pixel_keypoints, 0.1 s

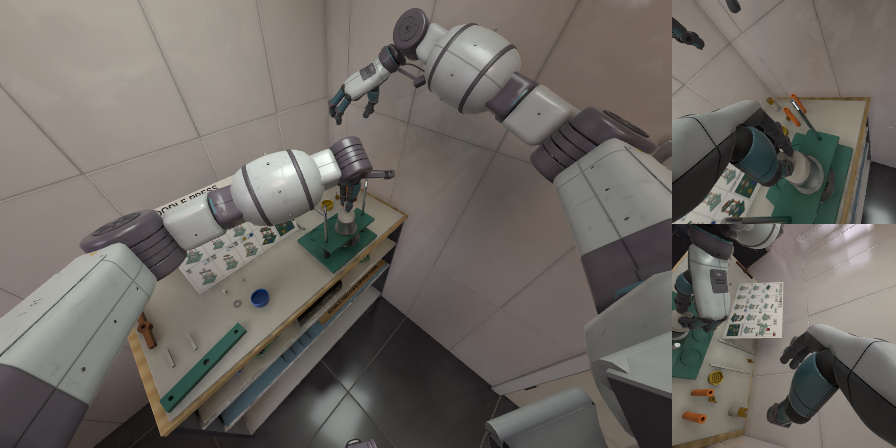R 54 -355 734, -15 27 95, -95 22 -21, 78, tips 21 9 154, 33 107 155, 9 107 155. L 38 -68 747, -3 70 71, 8 71 -70, 7, tips 22 -42 153, 33 -68 154, 9 -71 154. Base. Head -15 46. Camera 1539, 0 -70 -72

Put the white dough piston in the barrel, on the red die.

R525289500530334501500339499t500500500m500500500 L513422503511471507510466498t500488497i499505499m500507497 B500500500
